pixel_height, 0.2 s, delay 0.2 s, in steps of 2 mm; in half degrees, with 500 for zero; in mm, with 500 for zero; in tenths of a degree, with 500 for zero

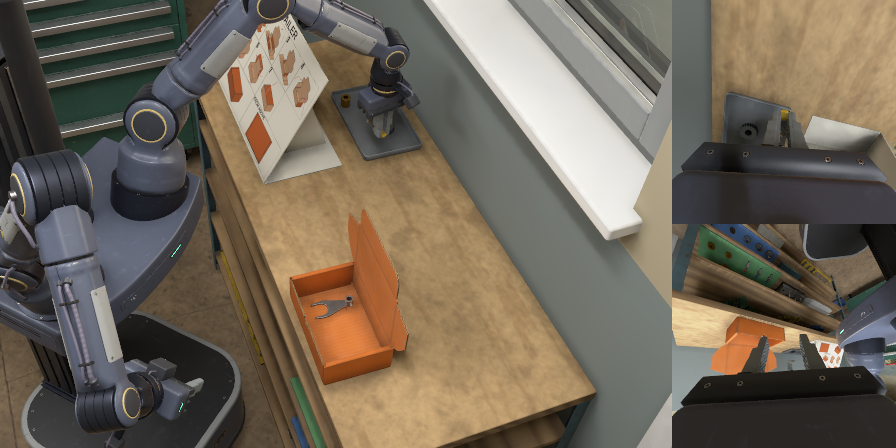R -217 1213 728, 31 71 63, -89 -2 46, 44. L 140 1276 1415, 0 100 0, -86 0 -51, 9. Base. Camera 2210, 2 75 66, 100 -3 0

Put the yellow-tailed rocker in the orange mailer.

R181378499500500500500 L371138493499505500491 B500500500
